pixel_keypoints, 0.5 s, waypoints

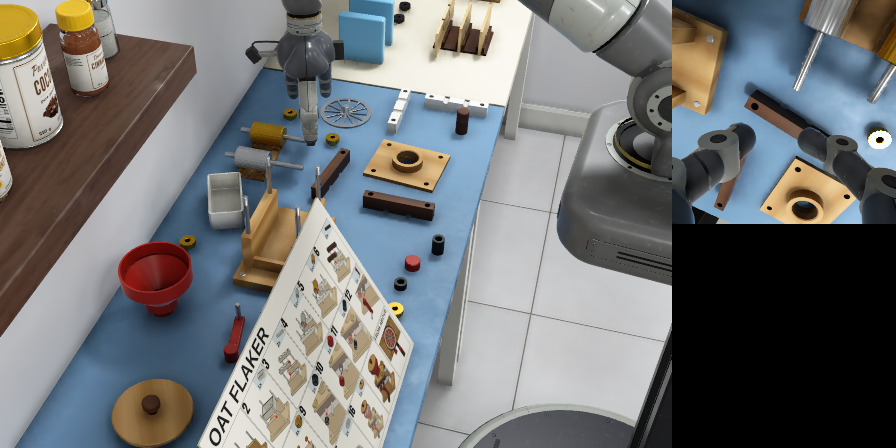R -46 -178 1647, 4 85 52, -3 -52 86, 33, tips 0 -35 176, 30 122 160, 0 21 178, -30 122 160. Base. Camera 1098, -1 -74 -67

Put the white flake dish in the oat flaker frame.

R422284491421384498433375484t500511500i500503497m500497500r500503497 B500500500
